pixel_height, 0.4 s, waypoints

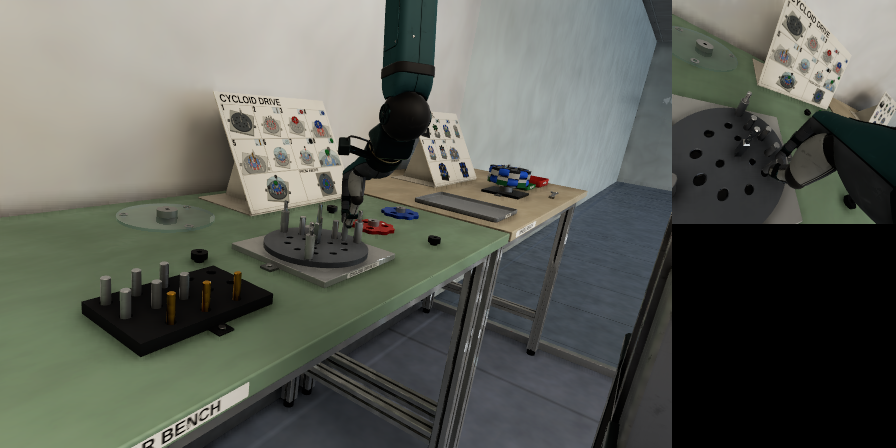R 48 225 838, -9 100 1, -25 -3 97, 1, tips 16 34 124, 16 56 126, 6 44 64. Base. Camera 297, 3 27 96, 99 -12 0

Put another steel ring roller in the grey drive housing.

R347222065500500500499t501510497i501490496m500500500
